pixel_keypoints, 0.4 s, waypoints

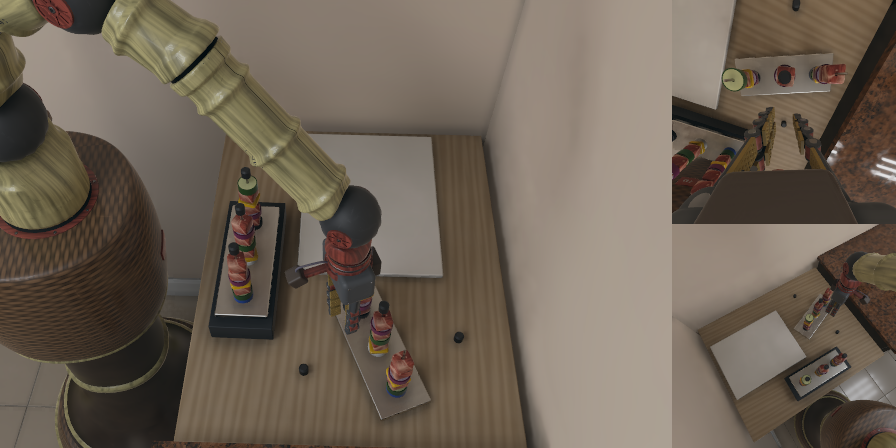R 17 151 1072, -1 58 81, 35 76 -54, 29. Base. Camera 1138, 1 -58 -81

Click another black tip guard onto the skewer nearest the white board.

R463653582461681574470715575 B500500500
